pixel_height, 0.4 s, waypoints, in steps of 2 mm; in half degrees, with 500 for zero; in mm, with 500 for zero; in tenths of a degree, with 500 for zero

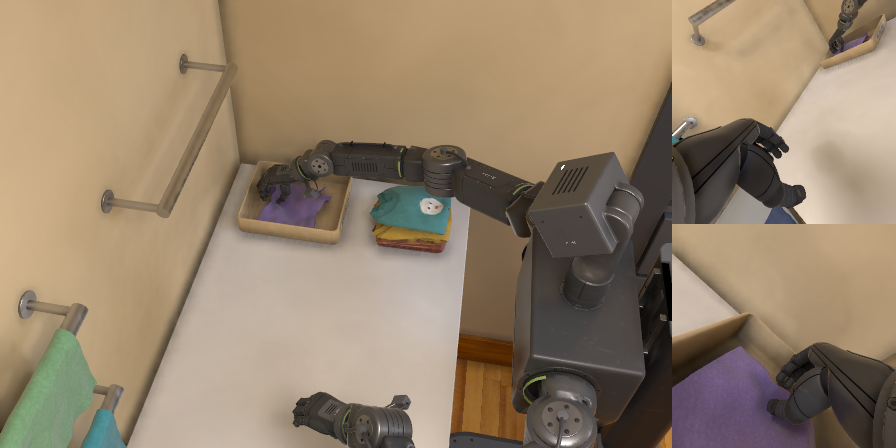R -160 1294 1241, -22 97 5, -96 -22 19, 23, tips 13 22 104, 18 57 106, 3 57 105, -10 56 102, -24 57 92. L -22 1150 565, -14 98 11, 76 18 -62, 45, tips 13 -10 104, 17 -67 105, 3 -68 105, -11 -68 102, -23 -70 92. Base. Camera 2121, 0 75 67, 100 0 0

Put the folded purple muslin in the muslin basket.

R272194419499500497499t500500500i500500500m500500500r500500500l500501500 L322422485t500501500i500500500r500500500l500500500 B500500500
